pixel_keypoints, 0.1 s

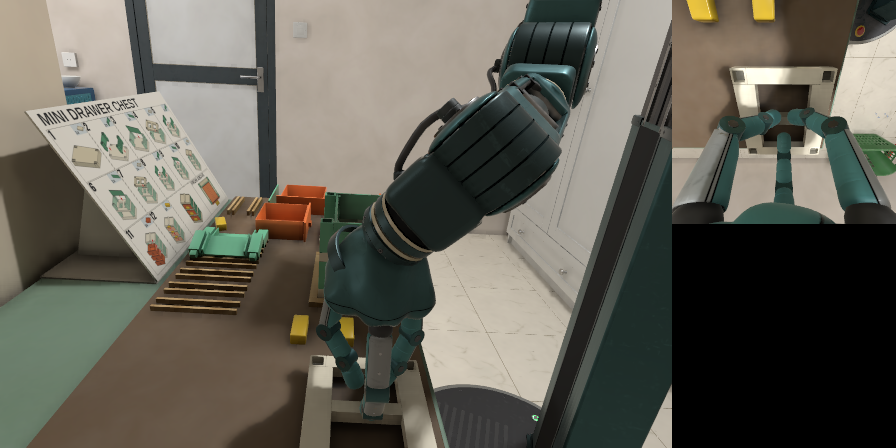R 32 152 383, -5 93 38, 85 23 -46, 18, tips 0 -12 152, 11 6 152, -23 13 152. Base. Camera 345, 5 -93 -38

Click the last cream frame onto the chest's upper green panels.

R541580508t500500500i500500500m499500500 B500500500
